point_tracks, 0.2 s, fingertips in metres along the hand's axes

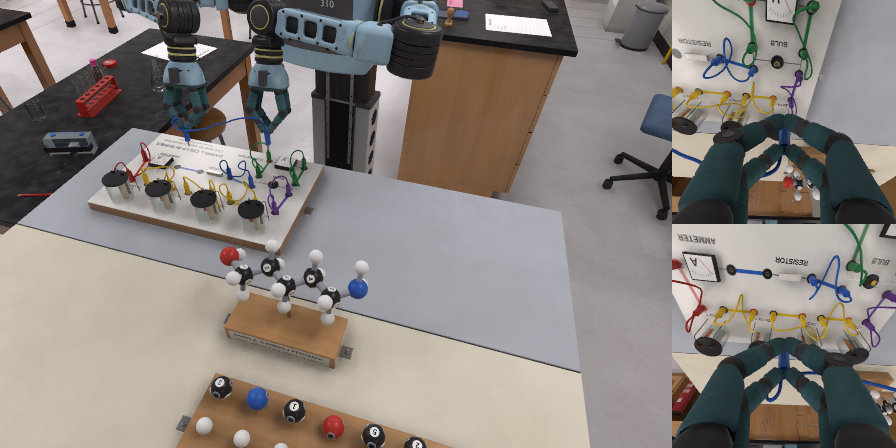R -344 -239 974, -7 89 45, 98 14 -12, 0, tips 19 -4 131, 19 6 131, -19 8 132, -19 -8 132. L -152 -224 951, -7 89 46, 98 14 -13, 0, tips 19 5 130, 19 -5 130, -19 -8 131, -19 9 130. Base. Camera 1585, 2 -71 -70
0: (182.5, 66.1, 0.920)
1: (183.3, 120.1, 0.976)
2: (191.4, 121.1, 0.973)
3 thumb: (0.019, -0.004, 0.131)
4 index: (0.019, 0.006, 0.131)
5 middle: (-0.019, 0.008, 0.132)
6 ring: (-0.019, -0.008, 0.132)
10: (268.0, 68.7, 0.896)
11: (272.4, 124.8, 0.950)
12: (264.0, 123.9, 0.952)
13 thumb: (0.019, 0.005, 0.130)
14 index: (0.019, -0.005, 0.130)
15 middle: (-0.019, -0.008, 0.131)
16 ring: (-0.019, 0.009, 0.130)
base: (0.000, 0.000, 0.000)

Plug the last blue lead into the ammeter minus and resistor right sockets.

0: (183.1, 66.0, 0.919)
1: (184.0, 120.1, 0.975)
2: (192.0, 121.1, 0.973)
3 thumb: (0.019, 0.007, 0.125)
4 index: (0.019, -0.013, 0.121)
5 middle: (-0.019, -0.012, 0.121)
6 ring: (-0.019, 0.012, 0.121)
10: (268.9, 68.7, 0.896)
11: (273.1, 124.9, 0.949)
12: (264.7, 123.9, 0.952)
13 thumb: (0.019, -0.004, 0.125)
14 index: (0.019, 0.011, 0.121)
15 middle: (-0.019, 0.011, 0.120)
16 ring: (-0.019, -0.009, 0.121)
base: (-0.015, -0.041, -0.051)
